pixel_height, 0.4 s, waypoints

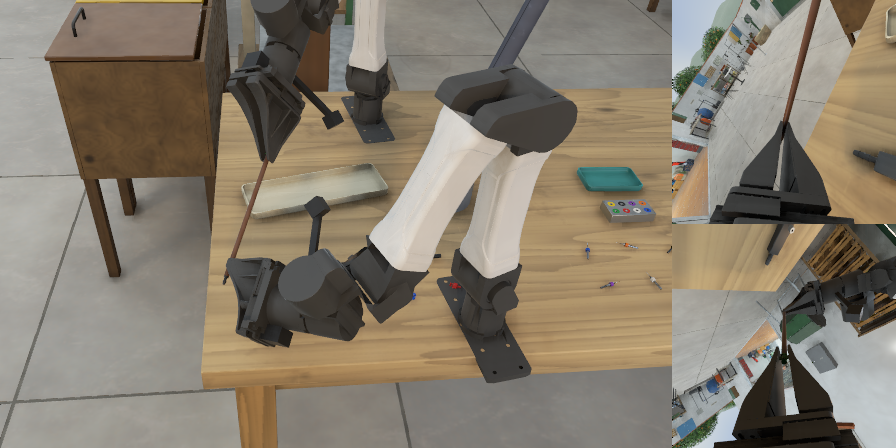R -76 514 760, -27 49 -83, 78 -40 -49, 11. L -112 596 615, -85 30 44, 47 81 36, 6. Camera 708, 3 64 76, 100 -4 0

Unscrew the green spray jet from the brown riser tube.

R267154194525453579497 L234264112500500500494
